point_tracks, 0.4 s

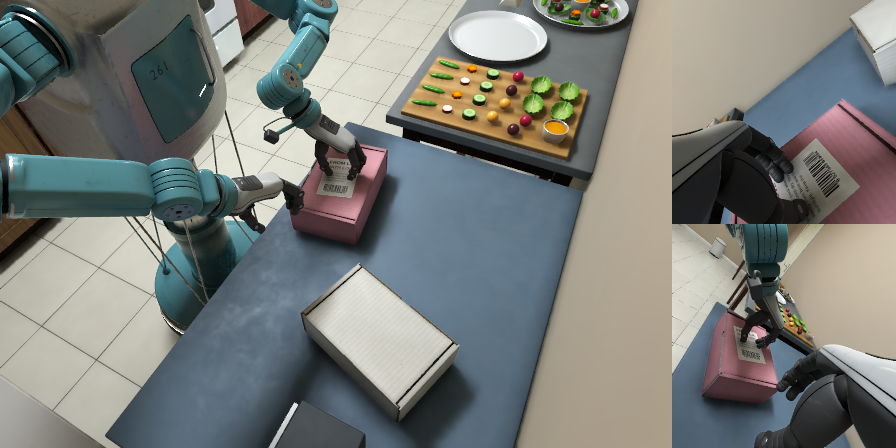R -107 -14 811, 20 53 83, 80 -58 17, 50, tips 15 14 125, 22 80 126, 4 80 125. L 8 -112 986, 8 63 77, -97 -12 20, 32, tips 15 -23 124, 21 -71 125, 4 -71 125. Base. Camera 790, -5 -62 -78
0: (250.6, 173.7, 0.712)
1: (258.0, 226.7, 0.805)
2: (290.6, 203.9, 0.817)
3: (0.015, 0.014, 0.125)
4: (0.022, 0.080, 0.126)
5: (0.004, 0.080, 0.125)
10: (334.2, 127.0, 0.893)
11: (327.2, 169.9, 0.991)
12: (350.7, 172.2, 0.980)
13: (0.015, -0.023, 0.124)
14: (0.021, -0.071, 0.125)
15: (0.004, -0.071, 0.125)
base: (0.000, 0.000, 0.000)

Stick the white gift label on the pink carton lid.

0: (251.1, 174.6, 0.711)
1: (257.8, 227.7, 0.804)
2: (290.7, 205.2, 0.816)
4: (0.021, 0.080, 0.126)
5: (0.004, 0.079, 0.125)
10: (332.3, 131.5, 0.873)
11: (325.0, 174.6, 0.971)
12: (349.1, 177.2, 0.961)
14: (0.021, -0.071, 0.126)
